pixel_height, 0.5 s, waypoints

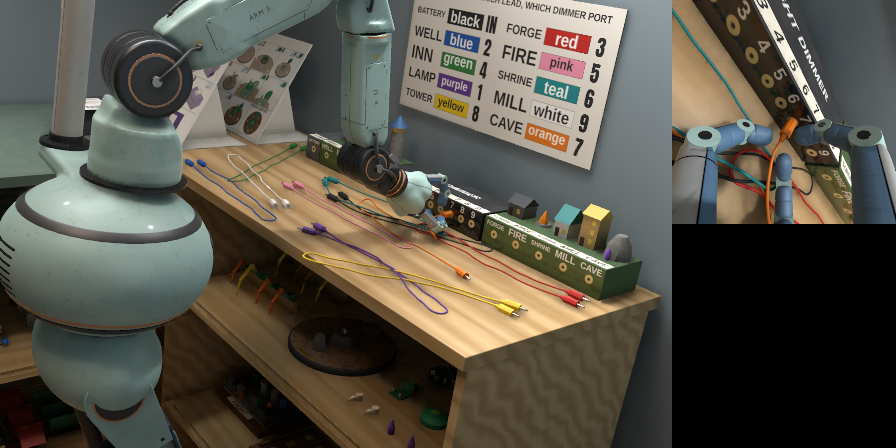R 269 503 1507, 70 50 52, 71 -44 -55, 27, tips 0 -21 133, 19 10 133, -19 11 133. Base. Camera 539, 4 34 94, 99 -11 0

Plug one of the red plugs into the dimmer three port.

R429200070496503499501t500500500i500500500m500500500 B500500500
